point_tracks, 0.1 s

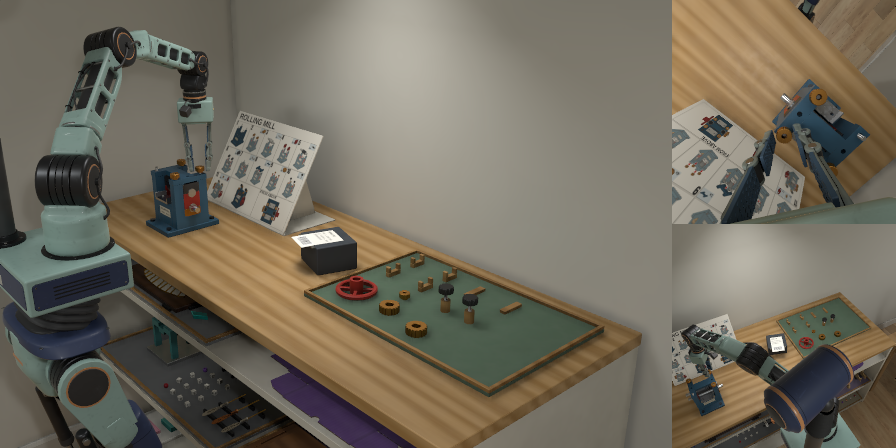R -385 -172 2227, 1 94 35, -99 4 -9, 33. Base. Camera 830, -1 -93 -36
0: (195.5, 120.4, 2.184)
1: (208.0, 161.7, 2.229)
2: (189.2, 162.4, 2.224)
base: (0.000, 0.000, 0.000)

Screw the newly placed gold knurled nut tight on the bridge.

0: (195.4, 120.4, 2.184)
1: (207.5, 160.7, 2.238)
2: (189.6, 163.4, 2.215)
